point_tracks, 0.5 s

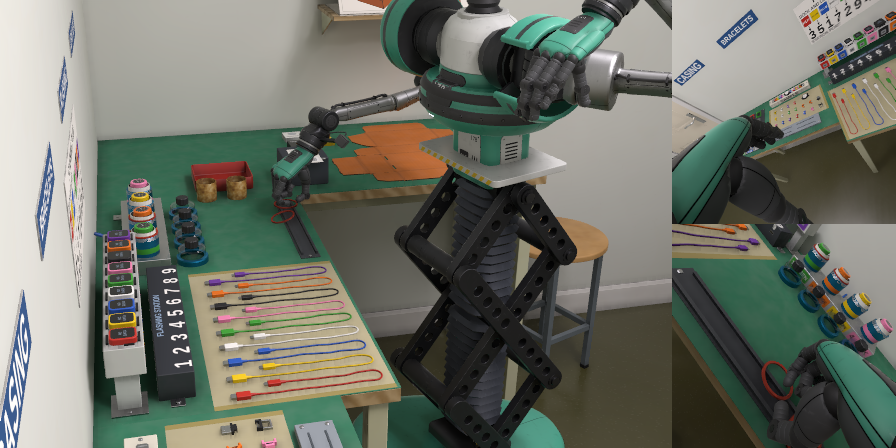R -106 -44 2138, 0 92 40, -81 23 -54, 9, tips 17 29 106, 18 62 107, 6 43 74, -10 40 66, -21 39 59. L 323 -177 1316, 0 92 40, 88 -18 43, 96, tips 15 12 123, 21 -106 124, 4 -106 125, -13 -107 122, -28 -104 102. Base. Camera 1634, 0 -92 -39
0: (290.1, 157.3, 2.090)
1: (295.9, 203.3, 2.145)
2: (285.8, 206.0, 2.130)
3: (0.017, 0.029, 0.106)
4: (0.018, 0.062, 0.107)
5: (0.006, 0.043, 0.074)
6: (-0.010, 0.040, 0.066)
7: (-0.021, 0.039, 0.059)
10: (561.9, 21.6, 1.268)
11: (583.3, 98.6, 1.341)
12: (522.3, 108.4, 1.291)
13: (0.015, 0.012, 0.123)
14: (0.021, -0.106, 0.124)
15: (0.004, -0.106, 0.125)
16: (-0.013, -0.107, 0.122)
17: (-0.028, -0.104, 0.102)
base: (0.000, 0.000, 0.000)

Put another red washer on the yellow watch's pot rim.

0: (290.3, 162.1, 2.093)
1: (295.5, 208.1, 2.148)
2: (286.5, 210.5, 2.134)
3: (0.018, 0.032, 0.107)
4: (0.018, 0.062, 0.108)
5: (0.006, 0.044, 0.074)
10: (561.8, 21.6, 1.269)
11: (583.2, 98.6, 1.341)
12: (522.2, 108.4, 1.291)
